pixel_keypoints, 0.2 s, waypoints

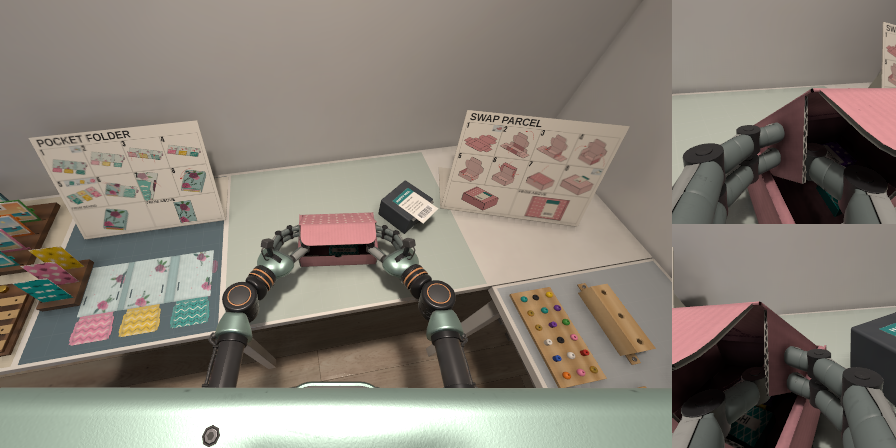R 104 25 759, -48 -61 64, 88 -30 37, 0, tips 0 -8 146, 12 8 146, -12 9 146. L -97 25 755, 45 -62 65, 89 28 -35, 0, tips 0 9 146, 12 -8 146, -12 -9 147. Base. Head 0 56. Camera 1546, 0 -56 -83

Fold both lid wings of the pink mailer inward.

R564562511533517504542512507t500517492i500487495m500488496 L438565516466517511462515507t500484491i500508497m500515495 B500500500
